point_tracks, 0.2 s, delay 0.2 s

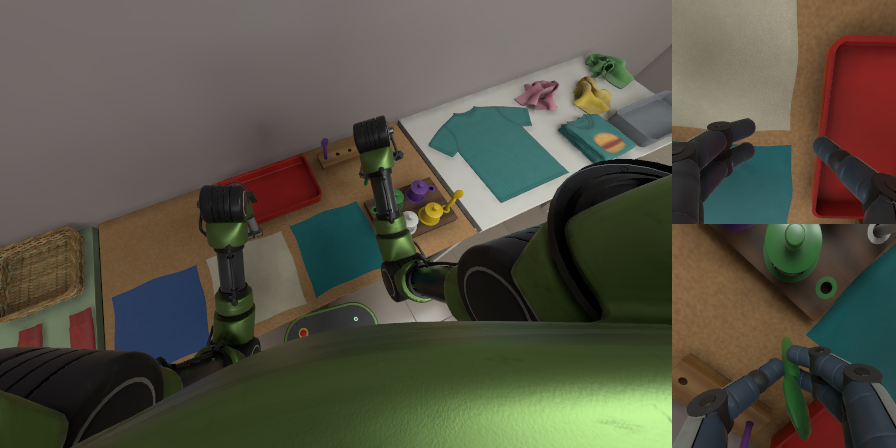R 105 -170 797, -1 41 91, -34 85 -39, 2, tips 0 -8 145, 12 11 146, -12 12 146. L -238 -7 710, 0 42 91, -34 -86 39, 50, tips 0 34 146, 12 -33 146, -12 -33 146. Base. Camera 795, 0 -42 -91
0: (373.1, 144.0, 0.688)
1: (368.6, 167.5, 0.801)
2: (366.6, 172.8, 0.793)
3: (0.000, -0.008, 0.145)
4: (0.012, 0.011, 0.146)
5: (-0.012, 0.012, 0.146)
10: (236.7, 199.7, 0.601)
11: (249.4, 210.5, 0.724)
12: (254.5, 231.3, 0.696)
13: (0.000, 0.034, 0.146)
14: (0.012, -0.033, 0.146)
15: (-0.012, -0.033, 0.146)
base: (0.000, 0.000, 0.000)

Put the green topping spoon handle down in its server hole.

0: (384.6, 163.8, 0.665)
1: (378.6, 185.8, 0.778)
2: (376.3, 190.7, 0.770)
3: (0.000, -0.001, 0.142)
4: (0.012, 0.005, 0.143)
5: (-0.012, 0.004, 0.143)
10: (236.7, 199.7, 0.601)
11: (249.4, 210.4, 0.724)
12: (254.5, 231.3, 0.696)
